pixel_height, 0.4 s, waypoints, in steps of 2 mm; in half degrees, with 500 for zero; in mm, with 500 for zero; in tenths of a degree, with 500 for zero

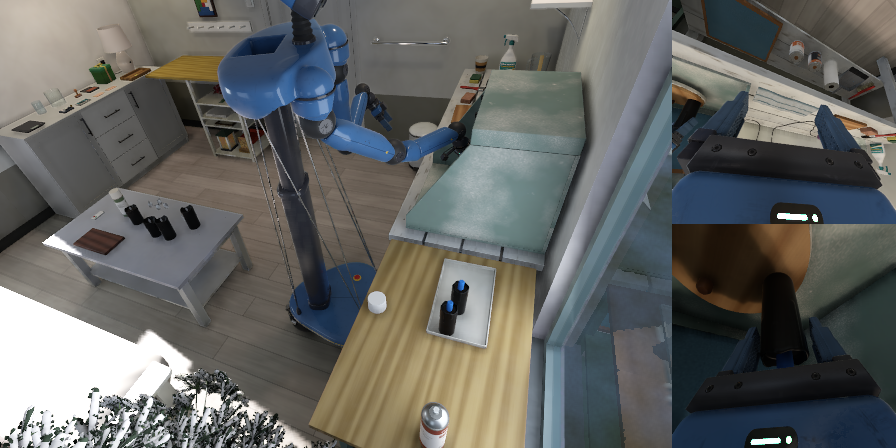R 491 987 1431, 40 90 17, -39 0 92, 68. L 168 943 1820, 56 82 -6, 11 0 99, 94. Base. Camera 1993, -8 66 75, 99 12 0

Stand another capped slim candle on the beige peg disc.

R450163532499510498500 L388123525 B500500500
